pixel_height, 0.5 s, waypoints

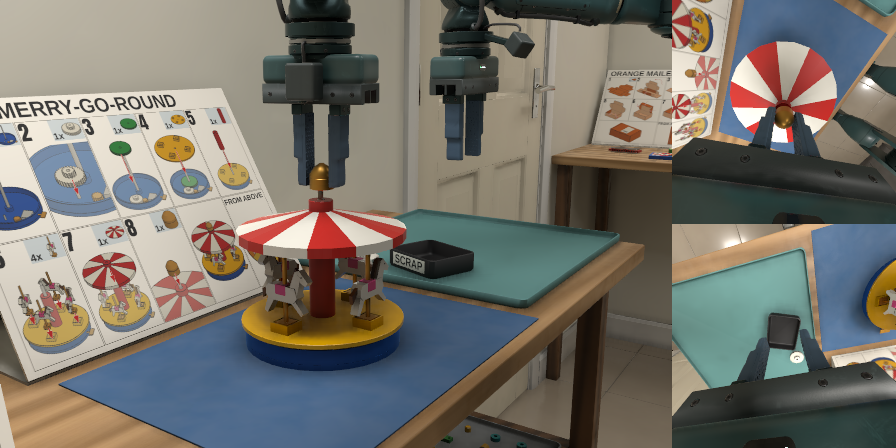R 171 112 947, 1 100 0, -59 0 -81, 44. L -16 111 730, 0 100 0, 90 0 -44, 25. Base. Camera 293, 0 22 98, 100 1 0

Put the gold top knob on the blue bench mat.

R459148183 L320162198500514499475 B500500500
